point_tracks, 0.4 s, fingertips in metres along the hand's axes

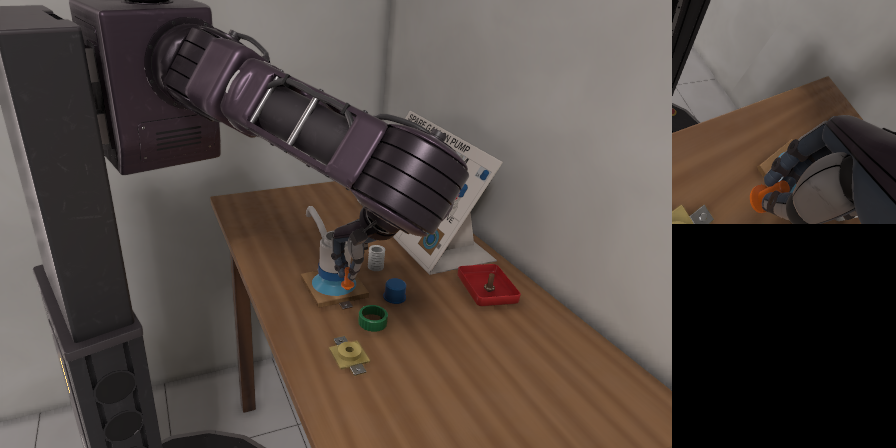R 21 82 903, -3 89 46, -63 -38 68, 4, tips 13 31 105, 20 46 105, 6 48 106, -8 34 51, -18 34 47. Base. Camera 637, 3 -88 -47
0: (350.1, 208.1, 0.847)
1: (351.7, 273.9, 0.895)
2: (342.7, 267.8, 0.911)
3 thumb: (0.013, 0.031, 0.105)
4 index: (0.020, 0.046, 0.105)
5 middle: (0.006, 0.048, 0.106)
6 ring: (-0.008, 0.034, 0.051)
7 little: (-0.018, 0.034, 0.047)
base: (0.000, 0.000, 0.000)

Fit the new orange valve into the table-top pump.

0: (343.0, 167.1, 0.907)
1: (343.4, 230.5, 0.955)
2: (337.4, 226.0, 0.970)
3 thumb: (0.013, 0.038, 0.103)
4 index: (0.019, 0.044, 0.105)
5 middle: (0.005, 0.045, 0.104)
6 ring: (-0.008, 0.035, 0.051)
